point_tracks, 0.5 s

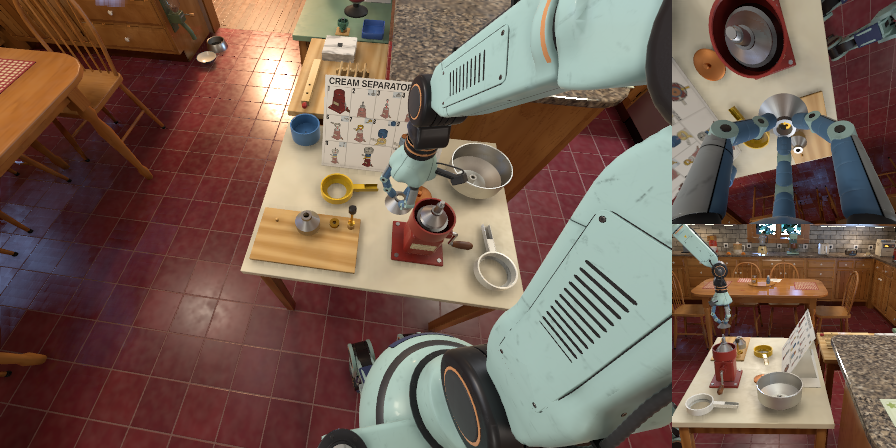R 151 -66 625, -1 48 88, -84 47 -27, 21, tips 0 -18 146, 16 10 146, -16 9 147. Base. Camera 795, 0 -47 -88
0: (414.1, 159.3, 0.519)
1: (407.0, 190.8, 0.630)
2: (393.2, 198.6, 0.619)
3: (0.000, -0.018, 0.146)
4: (0.016, 0.010, 0.146)
5: (-0.016, 0.009, 0.147)
base: (0.000, 0.000, 0.000)

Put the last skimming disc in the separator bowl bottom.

0: (467.6, 154.4, 0.510)
1: (449.0, 188.7, 0.619)
2: (440.5, 193.8, 0.612)
3: (0.000, -0.007, 0.140)
4: (0.002, 0.001, 0.138)
5: (0.000, 0.000, 0.138)
